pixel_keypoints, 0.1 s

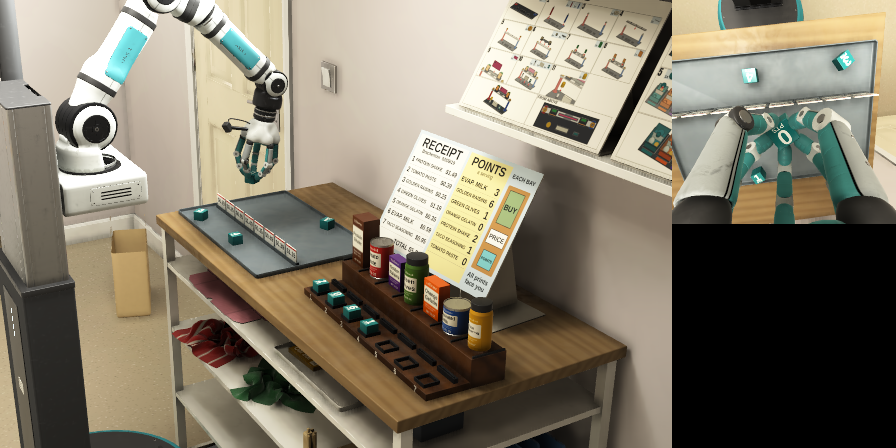R -224 -140 2661, -21 93 31, 49 -17 86, 28, tips 0 -23 147, 21 -7 146, 11 18 146, -12 18 146, -20 -6 146. Base. Camera 1003, 0 -93 -36

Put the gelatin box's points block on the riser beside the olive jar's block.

R432358478420423481428422476t500511495i487503494m497488494r502490496l511503494 B500500500
